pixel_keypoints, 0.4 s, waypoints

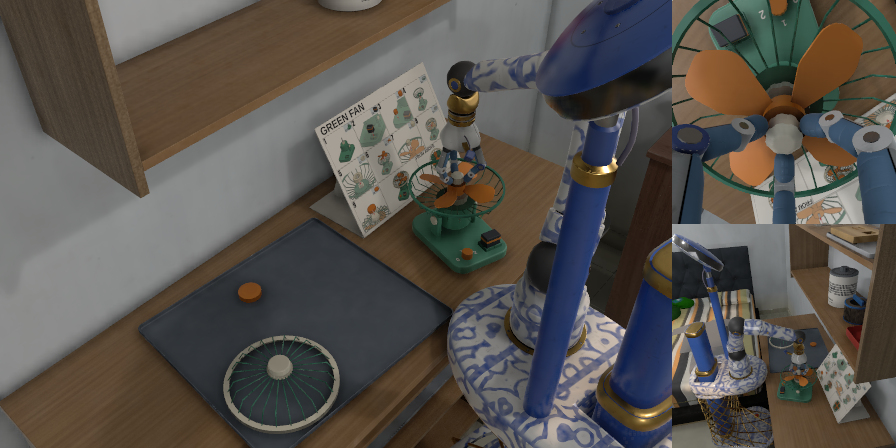R 283 -114 1659, 5 76 65, -91 -24 35, 31, tips 0 -23 145, 21 12 146, -20 12 145. Base. Camera 1190, -4 -76 -65

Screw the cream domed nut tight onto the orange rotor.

R622361499630421509609431489t500499500i501500500m499500501 B500500500
